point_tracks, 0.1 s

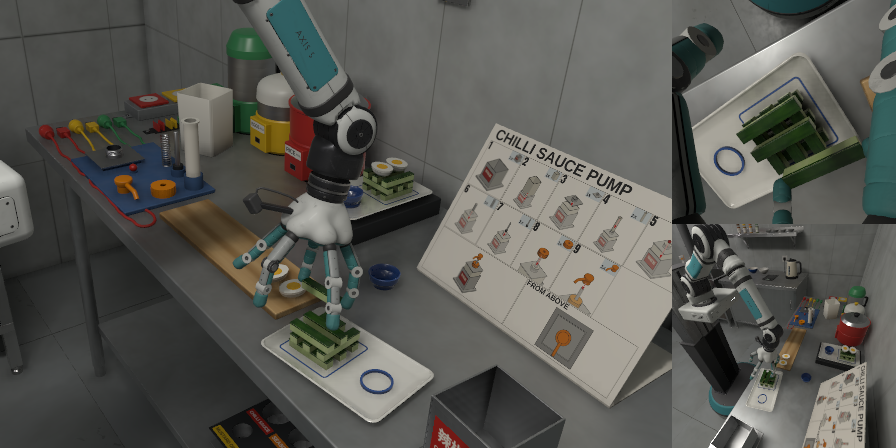R -55 99 983, -27 93 26, 64 -3 77, 136, tips 0 -75 148, 100 -32 140, 46 61 147, -46 60 147, -97 -31 141. Camera 672, 5 -87 -48
0: (319.0, 214.4, 0.952)
1: (259.3, 296.1, 0.923)
2: (331.3, 284.7, 1.044)
3: (0.000, -0.075, 0.148)
4: (0.100, -0.032, 0.140)
5: (0.046, 0.061, 0.147)
6: (-0.046, 0.060, 0.147)
7: (-0.097, -0.031, 0.141)

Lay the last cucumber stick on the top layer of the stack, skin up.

0: (331.1, 225.7, 0.936)
1: (272.2, 309.7, 0.909)
2: (342.6, 295.7, 1.027)
4: (0.104, -0.034, 0.137)
5: (0.044, 0.060, 0.148)
6: (-0.044, 0.060, 0.148)
7: (-0.098, -0.032, 0.140)
